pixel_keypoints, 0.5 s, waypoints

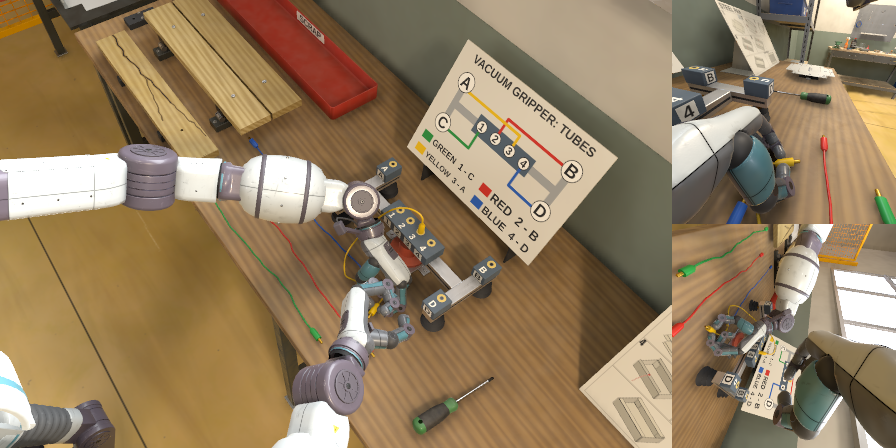R 123 152 1101, 84 -7 54, -36 -81 46, 9, tips 24 37 134, 26 79 135, 9 54 93. L 88 193 1357, -27 89 37, -90 -37 23, 0, tips 25 -42 132, 27 -70 135, 8 -55 84. Camera 1229, 0 -56 -83

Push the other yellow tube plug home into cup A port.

R512638500571636499563611502i500500500m500499500 L548531450532598463537602464t500490497i502509497m500499495
